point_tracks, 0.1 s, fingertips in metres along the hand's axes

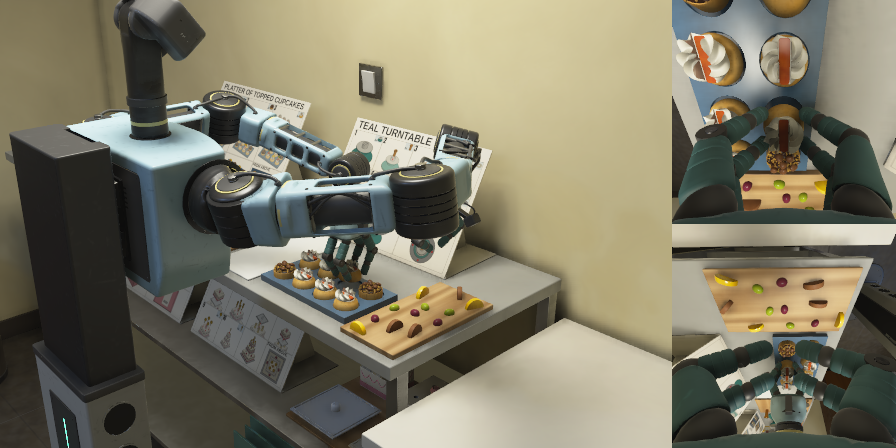R 172 44 1514, -17 82 55, -75 26 -61, 18, tips 19 -17 109, 19 17 109, -19 17 109, -19 -17 109. L 30 97 1697, 1 93 37, 75 -26 61, 31, tips 19 23 131, 19 -24 131, -19 -23 130, -19 23 131. Base. Camera 774, -1 -93 -37
0: (440.9, 193.3, 1.447)
1: (432.3, 243.4, 1.526)
2: (418.5, 248.9, 1.502)
3 thumb: (0.019, -0.017, 0.109)
4 index: (0.019, 0.017, 0.109)
5 middle: (-0.019, 0.017, 0.109)
6 ring: (-0.019, -0.017, 0.109)
10: (348.7, 216.0, 1.652)
11: (357.9, 265.0, 1.712)
12: (340.3, 272.0, 1.681)
13 thumb: (0.019, 0.023, 0.131)
14 index: (0.019, -0.024, 0.131)
15 middle: (-0.019, -0.023, 0.130)
16 ring: (-0.019, 0.023, 0.131)
base: (0.000, 0.000, 0.000)

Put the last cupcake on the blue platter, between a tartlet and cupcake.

0: (440.7, 193.2, 1.448)
1: (432.2, 243.3, 1.526)
2: (418.3, 248.9, 1.502)
4 index: (0.019, 0.018, 0.109)
5 middle: (-0.019, 0.018, 0.109)
6 ring: (-0.019, -0.018, 0.109)
10: (348.2, 215.9, 1.653)
11: (356.9, 265.1, 1.713)
12: (340.5, 271.6, 1.684)
13 thumb: (0.019, 0.021, 0.130)
14 index: (0.019, -0.022, 0.131)
15 middle: (-0.019, -0.022, 0.131)
16 ring: (-0.019, 0.021, 0.130)
